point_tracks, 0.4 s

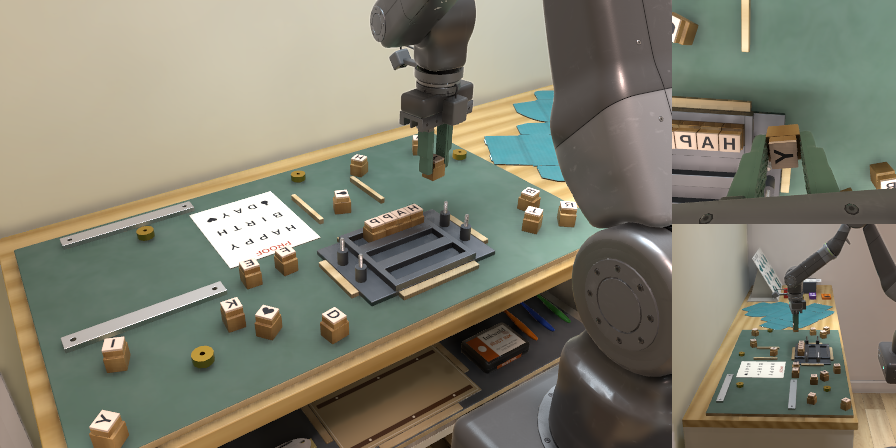R 153 -96 957, 3 85 52, 77 -36 53, 26. Base. Camera 528, -3 -85 -52
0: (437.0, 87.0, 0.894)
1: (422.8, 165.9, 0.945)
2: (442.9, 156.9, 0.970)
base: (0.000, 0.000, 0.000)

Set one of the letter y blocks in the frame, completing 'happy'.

0: (409.7, 95.5, 0.861)
1: (400.6, 172.1, 0.924)
2: (413.9, 171.5, 0.925)
